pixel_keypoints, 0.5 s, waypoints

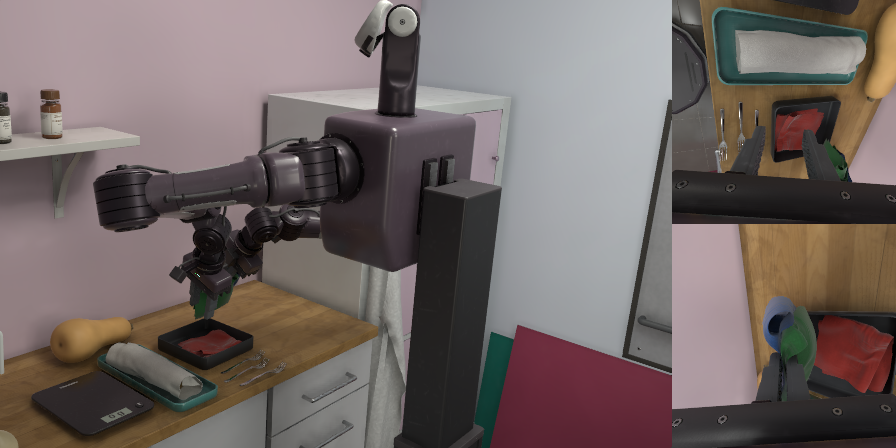R -282 132 1843, -52 62 59, 59 76 -27, 5. L -294 181 1613, -21 78 59, -72 -53 45, 40. Base. Camera 1708, 6 -96 -27

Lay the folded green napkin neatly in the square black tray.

R391537491367573492374587491 L372561500 B500500500
